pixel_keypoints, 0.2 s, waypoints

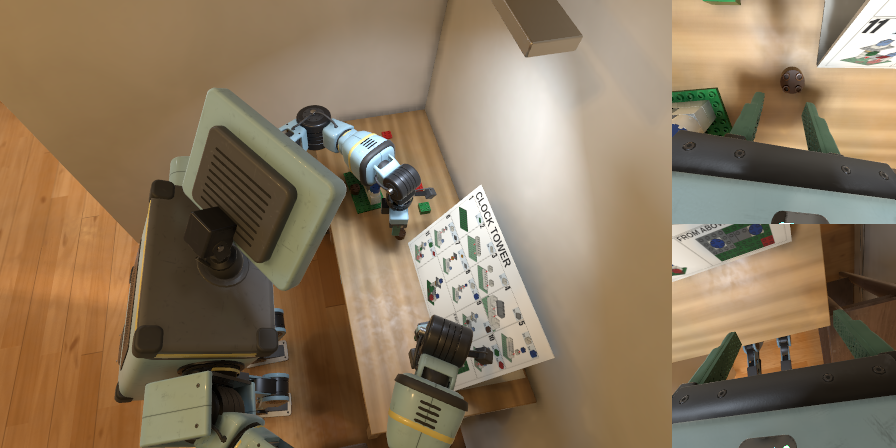R 189 297 875, 3 49 87, 13 86 -49, 110. L 172 -1 1211, 5 49 87, -4 87 -49, 46. Base. Camera 1116, -3 -50 -87

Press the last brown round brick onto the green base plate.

R599690500 L567471506563519505564489505 B500500500
